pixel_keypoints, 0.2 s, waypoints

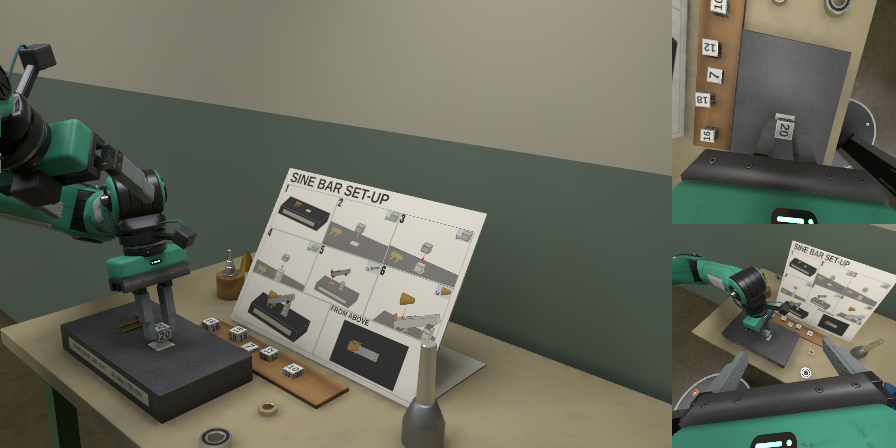R -273 -28 733, 27 39 88, 96 -15 -23, 110. L -271 160 987, 13 98 15, -69 20 -70, 23. Base. Camera 1343, 2 -96 -30

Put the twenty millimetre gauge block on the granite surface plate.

R190384500 L310544501315662504334651498 B500500500
